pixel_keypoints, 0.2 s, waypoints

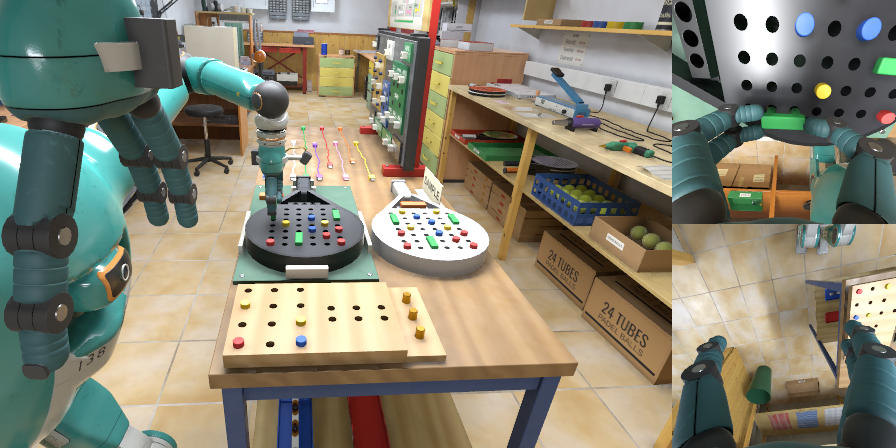R -128 20 256, -4 90 44, 4 -44 90, 126, tips 0 -75 146, 12 74 147, -12 74 147. L -139 -35 930, -4 89 45, 9 45 -89, 38, tips 0 28 129, 12 -28 130, -12 -27 130. Base. Camera 445, 4 -90 -44

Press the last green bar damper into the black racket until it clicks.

R245229500 L435400502436484509437471495t500495498i500504498m500504498
